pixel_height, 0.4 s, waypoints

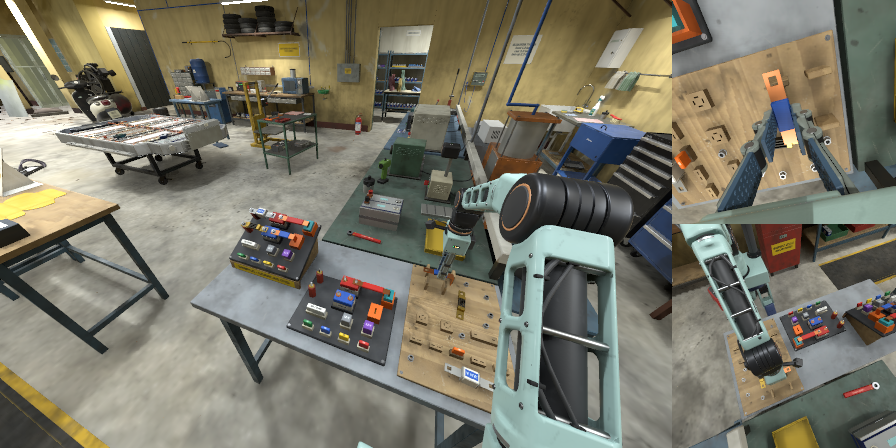R 369 591 531, 1 100 0, 36 -1 93, 22. Base. Camera 691, 0 59 81, 100 0 0

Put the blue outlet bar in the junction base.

R449239247500500500478 B500500500
